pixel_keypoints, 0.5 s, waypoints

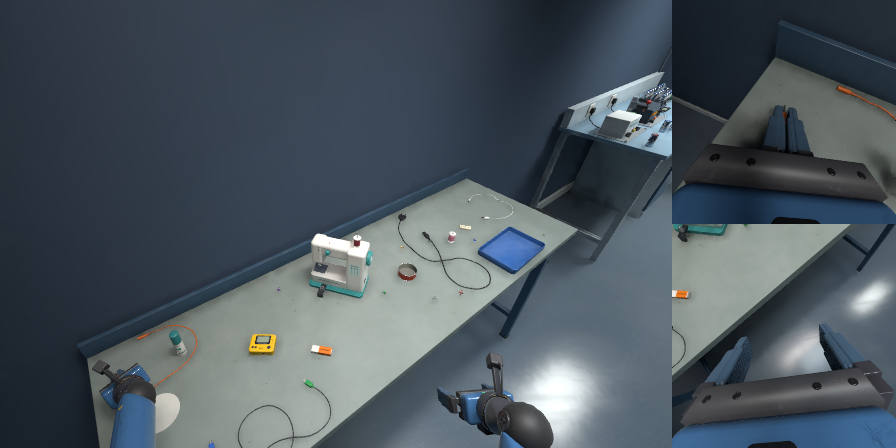R 290 382 738, -5 25 97, 100 -5 7, 94. L -600 423 901, -67 12 73, 61 -47 64, 6. Base. Camera 896, 0 -80 -60

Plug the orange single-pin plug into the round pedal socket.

R653774501 L291731461285712462278720468 B500500500
